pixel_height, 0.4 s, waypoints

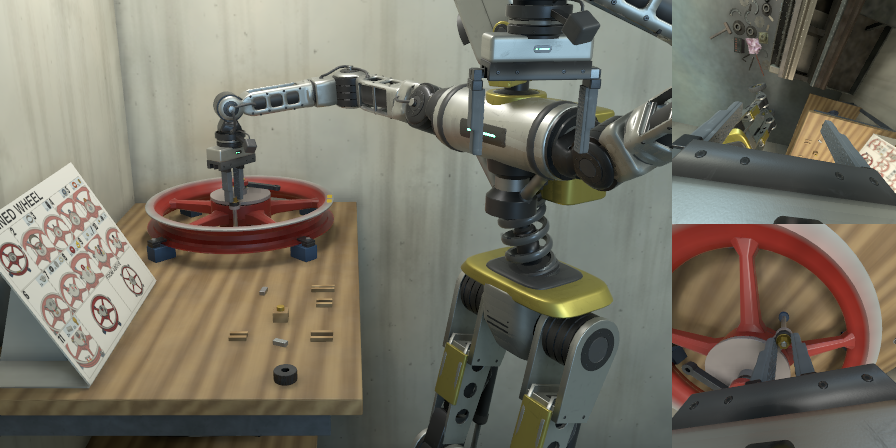R -245 485 1644, 0 100 0, -62 0 -78, 21. L 218 183 820, 0 100 0, -100 0 -3, 110. Base. Camera 616, 0 32 95, 100 1 0

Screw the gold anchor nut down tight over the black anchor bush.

R233194131500478500483 B500500500
